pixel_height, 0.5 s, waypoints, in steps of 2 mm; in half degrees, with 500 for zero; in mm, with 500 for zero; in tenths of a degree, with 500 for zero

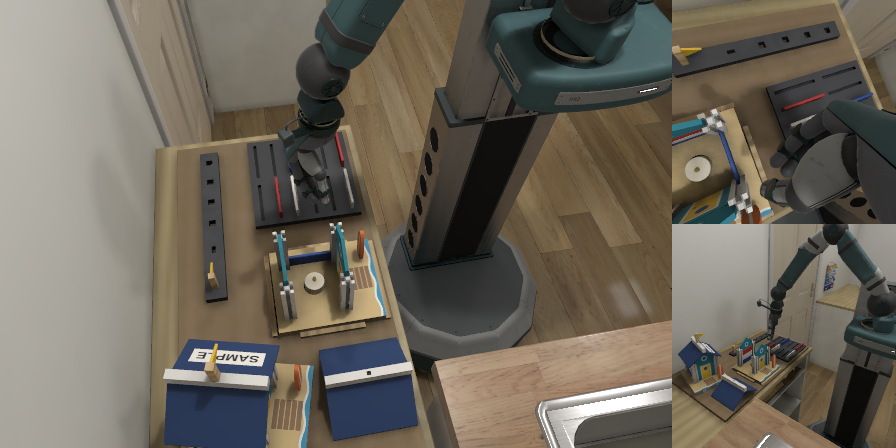R -25 712 531, 31 81 -50, -54 58 61, 14, tips 15 32 125, 21 61 125, 4 62 125. Base. Camera 1741, 0 83 56, 100 -1 0

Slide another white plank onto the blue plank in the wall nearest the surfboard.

R334182494506440530499t500500500i500500500m500500500 B500500500
